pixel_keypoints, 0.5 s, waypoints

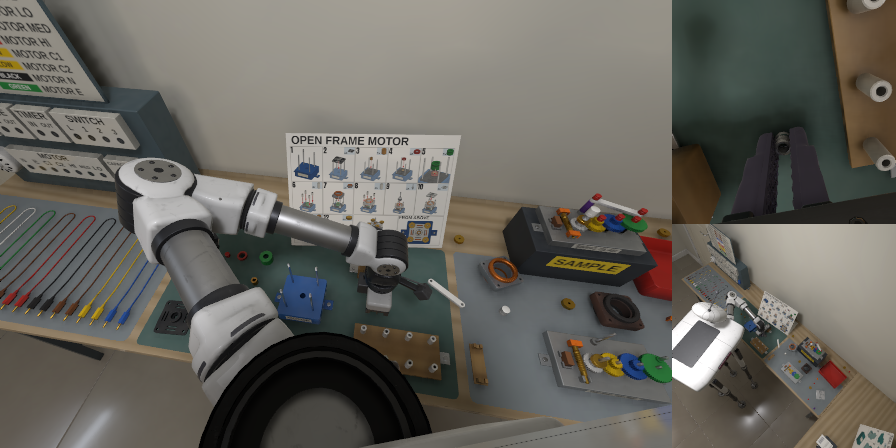R 91 187 664, 0 61 79, -16 78 -61, 11. Base. Head -9 52. Camera 664, 0 -61 -79

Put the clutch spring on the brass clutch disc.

R656604355630632373631645381 E500500
